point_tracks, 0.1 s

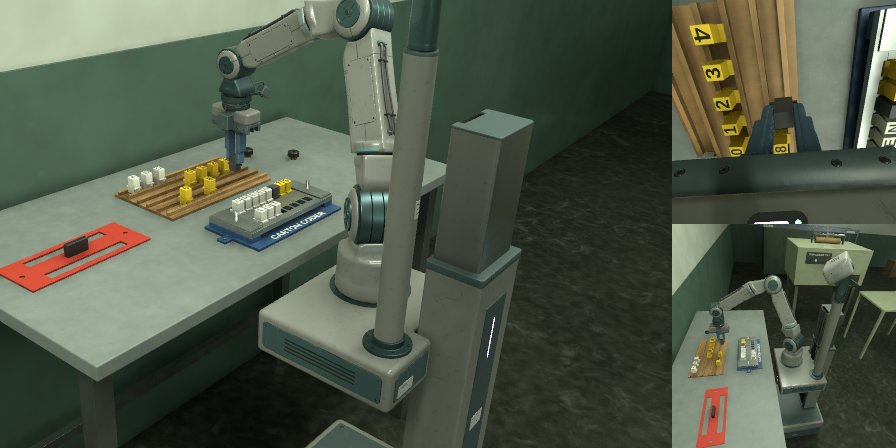R -237 -158 1775, -8 90 43, 81 31 -50, 19. Base. Camera 723, 7 -90 -43
0: (235.1, 106.3, 1.723)
1: (228.1, 153.5, 1.785)
2: (240.4, 157.8, 1.765)
base: (0.000, 0.000, 0.000)

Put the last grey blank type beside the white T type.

0: (245.7, 103.2, 1.680)
1: (239.8, 152.2, 1.739)
2: (249.3, 155.5, 1.725)
base: (0.000, 0.000, 0.001)
